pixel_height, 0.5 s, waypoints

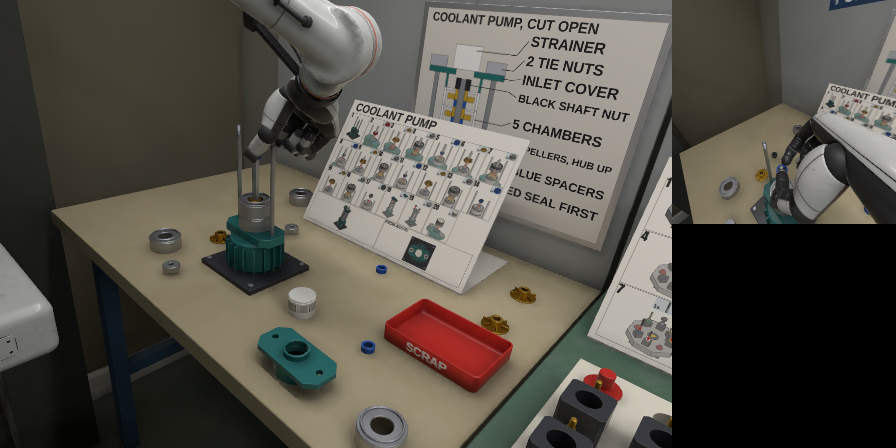R -119 239 787, -56 81 14, 25 1 97, 3, tips 24 48 155, 25 83 157, 10 63 94, -14 59 84, -30 58 76. Base. Camera 457, 3 41 91, 100 -7 0

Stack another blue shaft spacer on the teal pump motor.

R256189153500500500497t500504499i500497499m500500500r500500500l500501500 B500500500
